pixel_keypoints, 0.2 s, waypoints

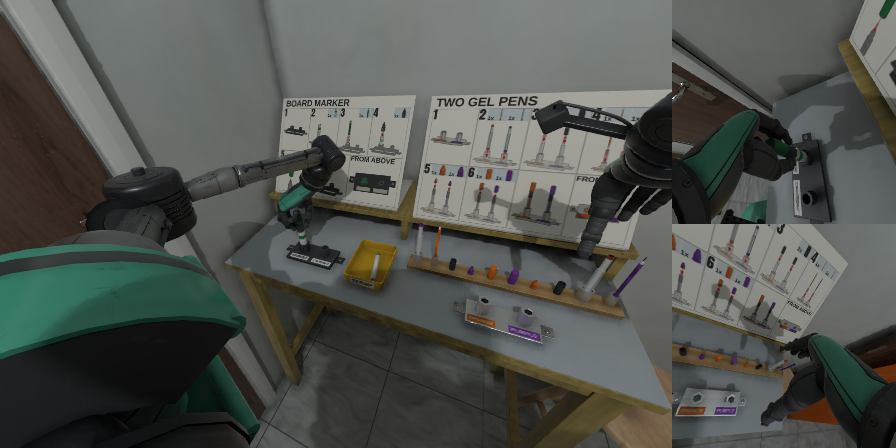R 382 6 380, 10 81 58, 71 -47 53, 96, tips 15 -12 123, 21 106 124, 4 106 125, -13 107 122, -28 104 102. L -97 0 691, 11 80 58, 99 -4 -13, 16, tips 16 -31 125, 24 -63 125, 6 -63 125, -10 -40 66, -21 -39 59. Base. Camera 492, -10 -81 -58

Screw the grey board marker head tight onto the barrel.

R802386500 L454439500467499501460499498t499500500i500503500m500504500r500500500l500500499 B499500500
